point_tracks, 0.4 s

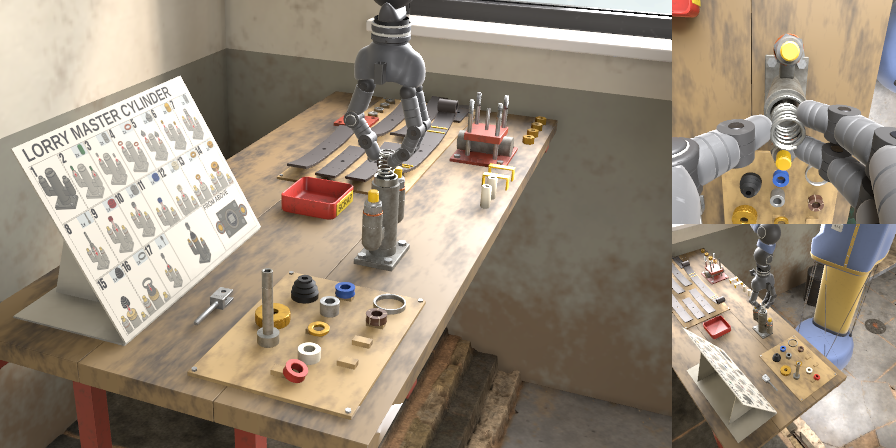R 80 -118 1342, -2 90 43, 92 18 -35, 16, tips 0 -20 176, 15 19 178, -15 19 178. Base. Camera 629, 2 -91 -41
0: (388.0, 76.5, 1.290)
1: (374.2, 148.0, 1.348)
2: (395.5, 151.4, 1.335)
3: (0.000, -0.020, 0.176)
4: (0.015, 0.019, 0.178)
5: (-0.015, 0.019, 0.178)
base: (0.000, 0.000, 0.000)

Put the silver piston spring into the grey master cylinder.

0: (388.0, 79.9, 1.293)
1: (378.5, 151.8, 1.348)
2: (391.0, 153.8, 1.341)
3: (0.000, -0.012, 0.174)
4: (0.015, 0.012, 0.176)
5: (-0.015, 0.012, 0.176)
